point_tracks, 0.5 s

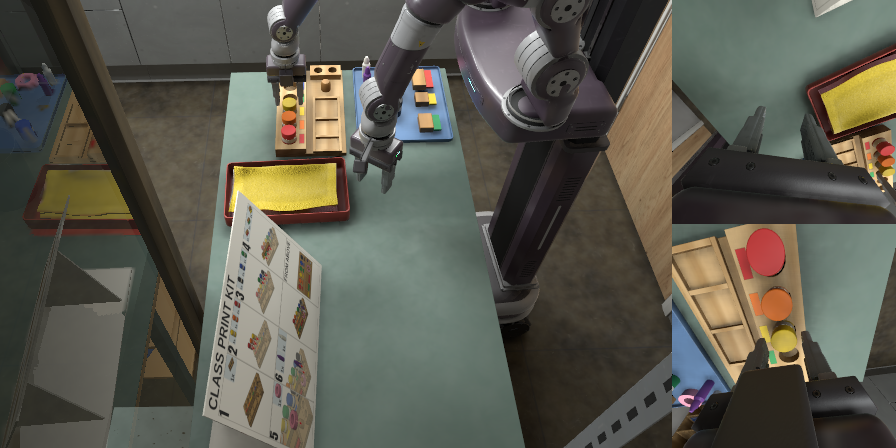R -121 -324 1522, 0 59 81, -100 3 -2, 48. L 80 -94 1238, 1 58 81, -84 -44 33, 50. Base. Camera 1120, 0 -58 -81
0: (284.8, 59.8, 1.425)
1: (301.3, 97.2, 1.522)
2: (274.9, 97.9, 1.521)
10: (375.7, 138.6, 1.141)
11: (358.9, 171.7, 1.250)
12: (387.6, 185.6, 1.227)
base: (0.000, 0.000, 0.000)

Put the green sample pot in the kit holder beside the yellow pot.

0: (304.6, 35.9, 1.391)
1: (320.1, 76.0, 1.488)
2: (293.1, 76.6, 1.487)
10: (375.9, 138.5, 1.141)
11: (359.0, 171.6, 1.250)
12: (387.7, 185.5, 1.227)
